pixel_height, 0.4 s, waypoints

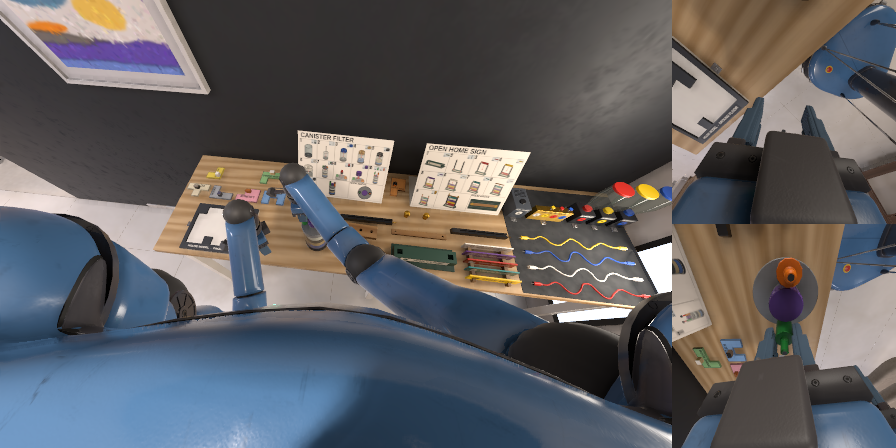R -123 724 413, -1 100 0, 6 0 -100, 24. L -261 746 305, 0 100 0, 52 0 -86, 56. Base. Camera 947, 0 89 46, 100 0 0

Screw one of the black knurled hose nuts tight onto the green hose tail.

R303215217499584500494 L262243201 B500500500
